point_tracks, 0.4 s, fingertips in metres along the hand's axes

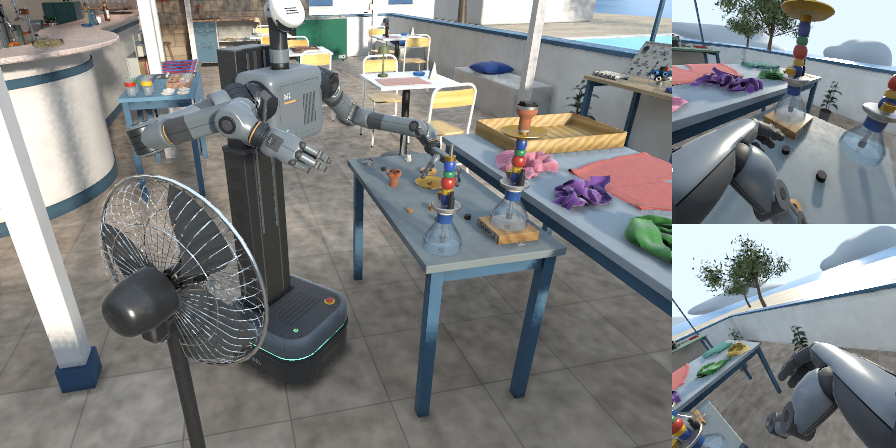R -45 -159 1160, 71 32 63, 51 39 -77, 46, tips 17 15 123, 26 78 125, 6 78 124, -13 40 67. L 399 -173 1815, -27 94 -22, -92 -18 36, 96, tips 17 17 120, 29 -110 122, 6 -111 122, -18 -111 119. Base. Camera 1492, -1 -89 -45
0: (278.6, 137.2, 1.084)
1: (310.5, 154.5, 1.185)
2: (323.4, 162.2, 1.135)
3 thumb: (0.017, 0.015, 0.123)
4 index: (0.026, 0.078, 0.125)
5 middle: (0.006, 0.078, 0.124)
6 ring: (-0.013, 0.040, 0.067)
10: (445.6, 149.6, 1.841)
11: (423.9, 175.6, 1.836)
12: (453.9, 180.2, 1.794)
13 thumb: (0.017, 0.017, 0.120)
14 index: (0.029, -0.110, 0.122)
15 middle: (0.006, -0.111, 0.122)
16 ring: (-0.018, -0.111, 0.119)
base: (0.000, 0.000, 0.000)

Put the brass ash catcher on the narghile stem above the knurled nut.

0: (278.7, 137.2, 1.084)
1: (310.5, 154.5, 1.185)
2: (323.6, 162.3, 1.134)
4 index: (0.026, 0.078, 0.124)
6 ring: (-0.013, 0.041, 0.067)
10: (445.7, 149.6, 1.841)
11: (426.0, 176.0, 1.833)
12: (451.7, 179.8, 1.797)
13 thumb: (0.017, 0.014, 0.122)
14 index: (0.029, -0.106, 0.124)
15 middle: (0.006, -0.050, 0.093)
16 ring: (-0.014, -0.050, 0.097)
